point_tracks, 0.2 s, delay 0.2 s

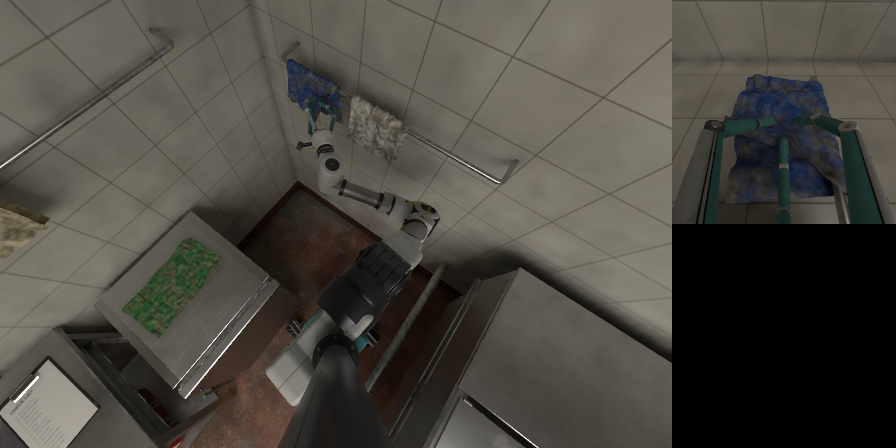R -83 -439 974, -22 -91 35, 48 -41 -77, 32, tips 0 -23 199, 19 11 198, -19 11 199. Base. Camera 1174, 0 -36 -93
0: (319.0, 129.2, 0.932)
1: (309.6, 108.8, 0.994)
2: (315.5, 98.0, 0.954)
3: (0.000, -0.023, 0.199)
4: (0.019, 0.011, 0.198)
5: (-0.019, 0.011, 0.199)
base: (0.000, 0.000, 0.000)

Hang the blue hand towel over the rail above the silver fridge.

0: (312.4, 119.6, 0.947)
1: (296.2, 101.9, 1.001)
2: (300.0, 92.0, 0.970)
3: (0.000, -0.017, 0.199)
4: (0.014, 0.009, 0.199)
5: (-0.014, 0.008, 0.199)
